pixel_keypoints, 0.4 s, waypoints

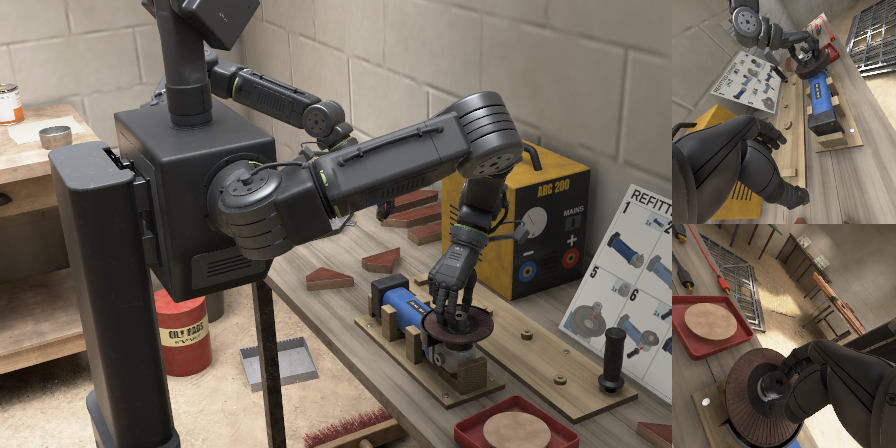R 202 152 1421, 4 91 42, -62 36 -70, 35, tips 13 16 104, 20 63 105, 5 63 105, -8 33 56, -18 32 50. L 59 -24 1692, 5 91 41, -84 -18 52, 62, tips 13 -2 104, 17 -76 105, 3 -77 105, -10 -77 102, -23 -76 91. Base. Camera 856, -5 -91 -41

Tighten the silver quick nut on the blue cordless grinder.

R621537499624624500618646497t500500500i500500500m500500500r500500500l500501499 L526396500510475501548487499t500500500i500500500r500500500l500498499 B500500500
